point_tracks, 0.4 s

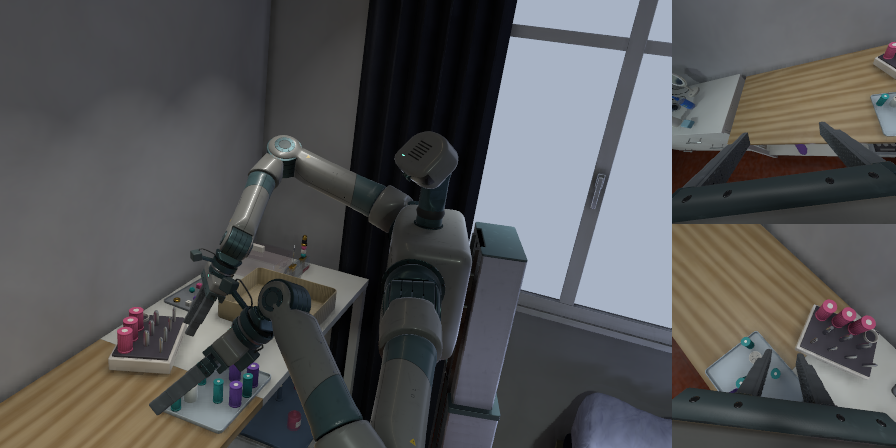R -387 268 1609, -51 84 20, -30 -38 87, 45. L -279 291 1072, -75 62 23, 19 -13 97, 128. Base. Camera 1059, 10 -93 -36
0: (210.3, 287.2, 1.585)
1: (190.3, 330.9, 1.581)
2: (188.0, 317.9, 1.637)
10: (225.0, 349.0, 1.044)
11: (194.2, 372.6, 1.144)
12: (156.7, 405.4, 1.000)
base: (0.000, 0.000, 0.000)

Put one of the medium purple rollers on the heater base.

0: (243.9, 305.5, 1.549)
1: (225.5, 351.5, 1.540)
2: (219.5, 337.9, 1.595)
10: (225.1, 349.1, 1.044)
11: (194.2, 372.6, 1.144)
12: (156.8, 405.4, 1.000)
